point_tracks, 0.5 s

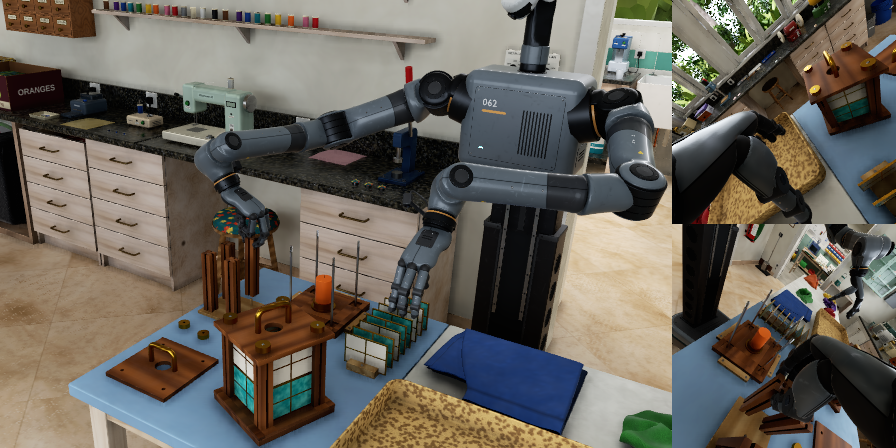R -206 37 1585, -4 92 38, 87 22 -44, 20, tips 17 28 123, 25 64 124, 6 65 124, -13 41 60. L 148 138 1251, -3 93 37, 53 -30 79, 96, tips 17 13 122, 29 -106 123, 6 -107 125, -18 -107 121. Base. Camera 824, 3 -93 -37
0: (251.2, 192.3, 1.539)
1: (244.8, 236.2, 1.594)
2: (258.1, 240.0, 1.576)
3: (0.017, 0.028, 0.123)
4: (0.025, 0.064, 0.124)
5: (0.006, 0.065, 0.124)
6: (-0.013, 0.041, 0.060)
10: (415.9, 237.2, 1.206)
11: (423.5, 282.7, 1.297)
12: (397.5, 305.8, 1.205)
13: (0.017, 0.013, 0.122)
14: (0.029, -0.106, 0.123)
15: (0.006, -0.107, 0.125)
16: (-0.018, -0.107, 0.121)
base: (0.000, 0.000, 0.000)

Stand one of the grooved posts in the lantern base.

0: (284.9, 162.6, 1.525)
1: (279.8, 208.6, 1.576)
2: (288.7, 210.9, 1.565)
3: (0.019, 0.047, 0.116)
4: (0.024, 0.054, 0.121)
5: (0.006, 0.055, 0.120)
6: (-0.013, 0.042, 0.057)
10: (416.1, 237.0, 1.207)
11: (423.6, 282.6, 1.297)
12: (397.6, 305.6, 1.205)
